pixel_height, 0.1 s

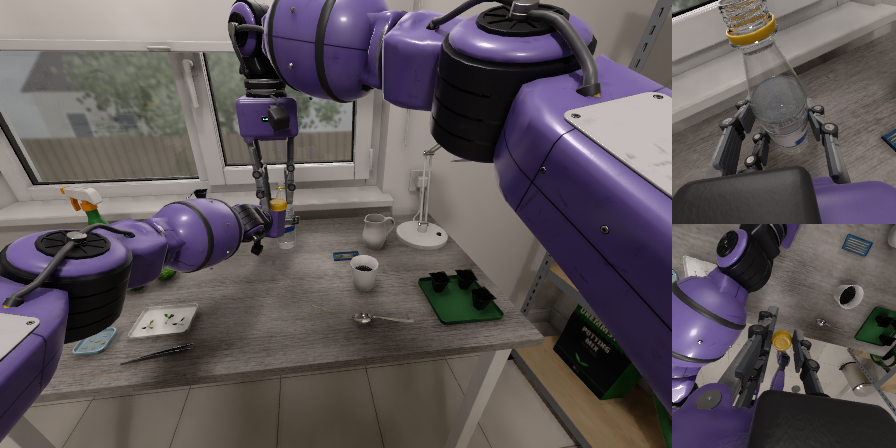R -109 196 479, 0 100 0, 99 0 17, 29. L -159 396 756, 18 42 89, 98 0 -20, 59. Camera 492, 0 48 88, 100 0 0

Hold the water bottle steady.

R276192297500500500492 L284218108500506500490
